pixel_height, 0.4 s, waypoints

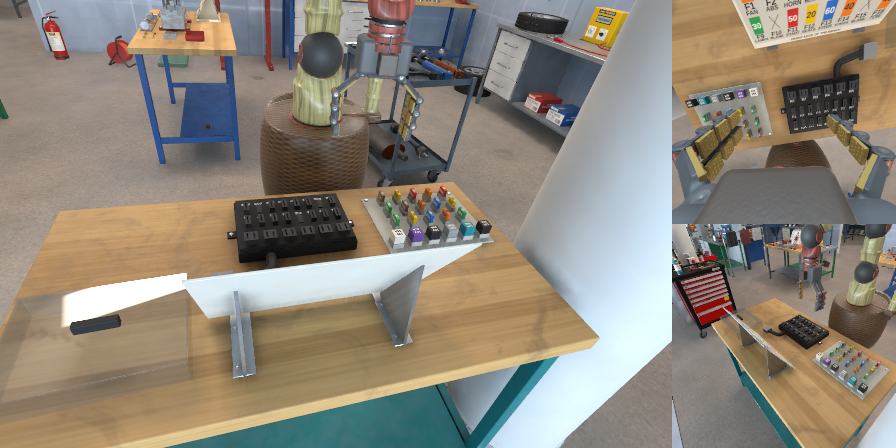R 96 310 697, 0 100 0, -99 0 -13, 129. Camera 606, 5 61 79, 100 -9 0

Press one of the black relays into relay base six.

R392155247499497500445
